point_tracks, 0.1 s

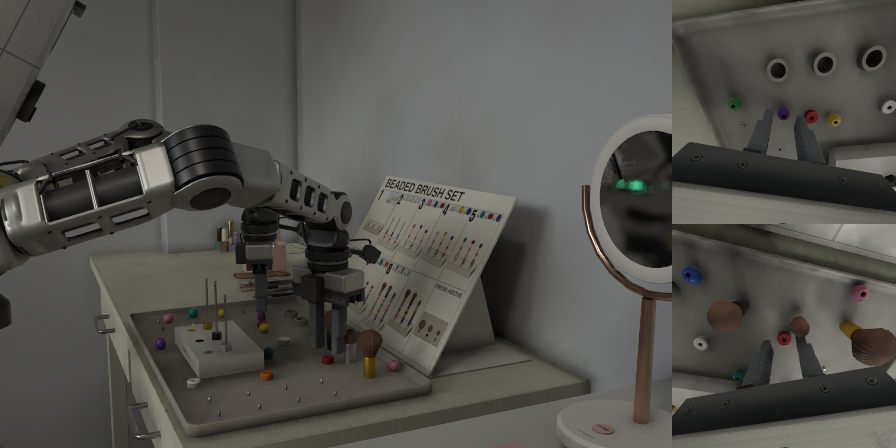R -12 186 1119, 0 99 16, 75 10 -66, 31. L -140 147 1343, 1 99 16, 7 16 -98, 29. Base. Camera 1147, 0 -99 -16
0: (326.8, 267.0, 1.100)
1: (315.2, 338.5, 1.136)
2: (339.3, 345.4, 1.103)
10: (259.0, 238.5, 1.324)
11: (260.1, 304.8, 1.319)
12: (261.1, 297.8, 1.368)
base: (0.000, 0.000, 0.000)

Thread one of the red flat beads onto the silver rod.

0: (326.4, 276.3, 1.102)
1: (314.9, 347.4, 1.138)
2: (339.0, 354.6, 1.104)
10: (258.9, 238.3, 1.324)
11: (260.0, 304.7, 1.319)
12: (261.0, 297.7, 1.368)
